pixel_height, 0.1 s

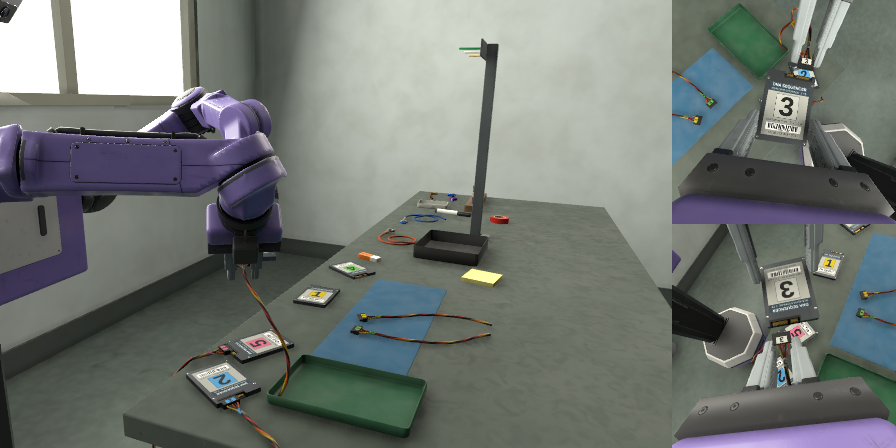R -130 246 718, -14 78 61, 98 0 22, 23. L -139 230 835, 11 87 -48, -97 0 -23, 69. Camera 409, 1 24 97, 100 -3 0

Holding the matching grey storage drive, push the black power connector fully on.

R242266163500500500477 L249234181499501500490
